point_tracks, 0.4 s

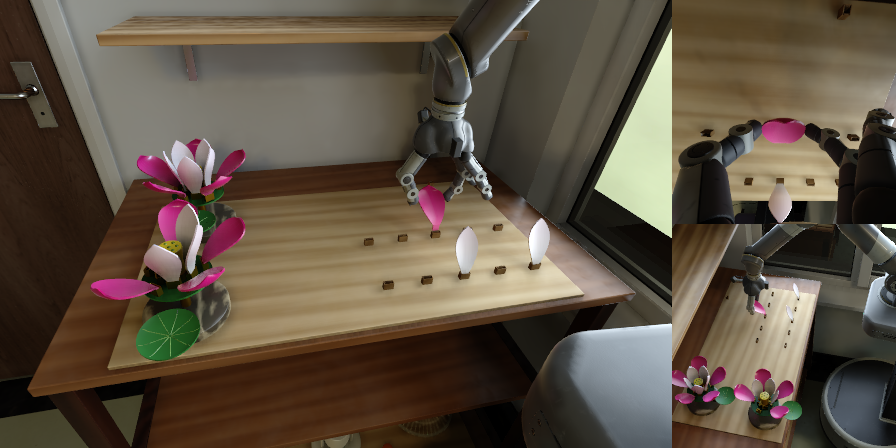R 206 -65 792, 0 79 62, 98 -12 16, 56, tips 0 -41 175, 30 113 167, 0 38 178, -30 113 166. Camera 488, 2 -82 -57
0: (440.7, 141.3, 0.718)
1: (413.9, 194.7, 0.786)
2: (447.1, 190.9, 0.798)
3: (0.000, -0.041, 0.175)
4: (0.030, 0.113, 0.167)
5: (0.000, 0.038, 0.178)
6: (-0.030, 0.113, 0.166)

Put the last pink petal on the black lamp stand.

0: (415.2, 115.7, 0.656)
1: (392.5, 176.4, 0.723)
2: (420.0, 171.8, 0.738)
3: (0.000, -0.038, 0.175)
4: (0.030, 0.115, 0.165)
5: (0.000, 0.034, 0.177)
6: (-0.030, 0.108, 0.169)
